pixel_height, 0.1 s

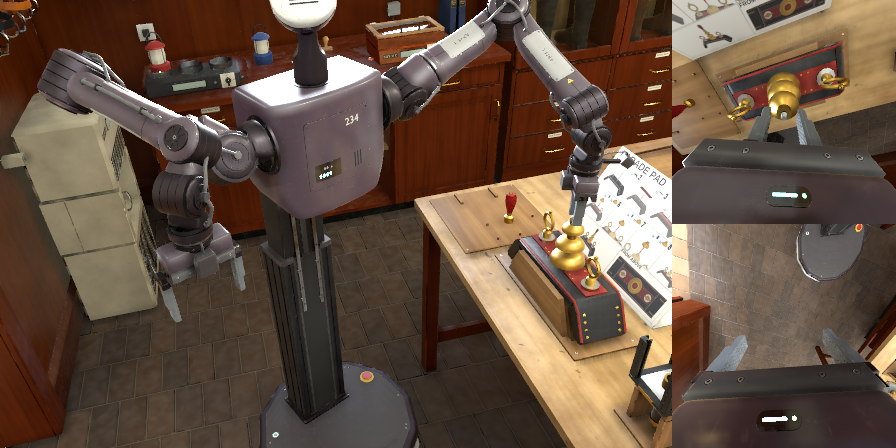R -265 653 753, 0 100 0, 81 0 59, 110. L 510 813 1158, 0 100 0, -16 0 -99, 37. Base. Camera 1061, -4 57 82, 100 7 0

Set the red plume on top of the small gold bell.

R207296408500500500500 L575207267500497500509 B500500500
